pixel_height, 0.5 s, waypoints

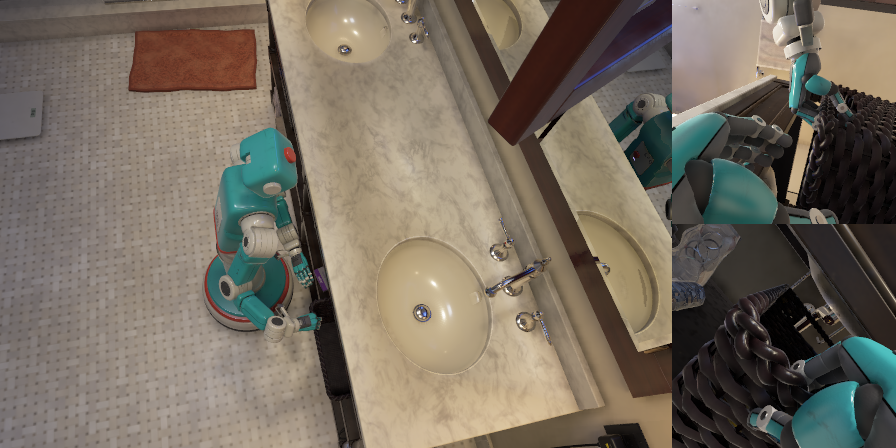R 70 1477 374, 39 90 20, 87 -44 23, 3, tips 10 18 82, 14 31 82, 2 31 80, -10 30 81, -19 33 72. L 37 1444 490, 52 67 -53, 1 62 78, 46, tips 10 -3 83, 14 -59 83, 3 -58 83, -8 -59 80, -18 -60 72. Camera 1679, 8 90 43, 100 -9 0

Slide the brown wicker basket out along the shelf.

R312315203501503499508t500495500i500505500m500504500r500504500l500504500 L305280235500500500501t500500500i500500500r500500500l500500500
